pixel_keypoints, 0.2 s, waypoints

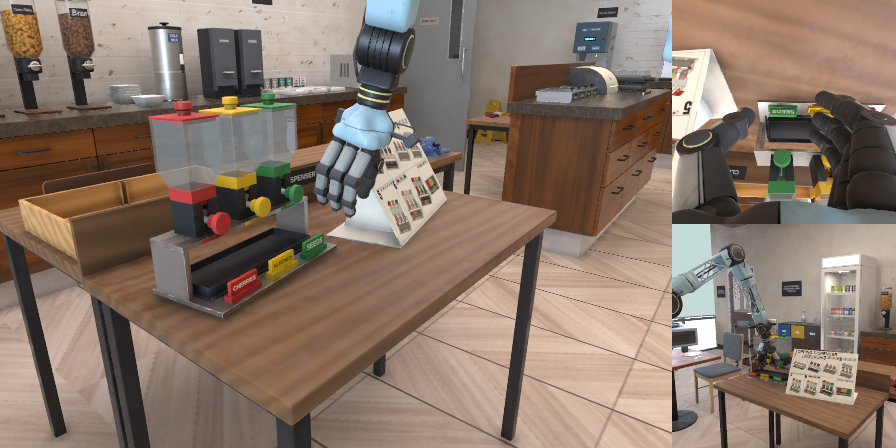R 30 -59 942, -20 89 42, -53 26 -81, 79, tips 0 -52 176, 30 49 178, 0 50 178, -30 50 178. Base. Camera 409, -1 -94 -33

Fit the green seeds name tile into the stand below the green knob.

R534355488531438486508452490t500500500i500500500m500500500r500500500 B500500500
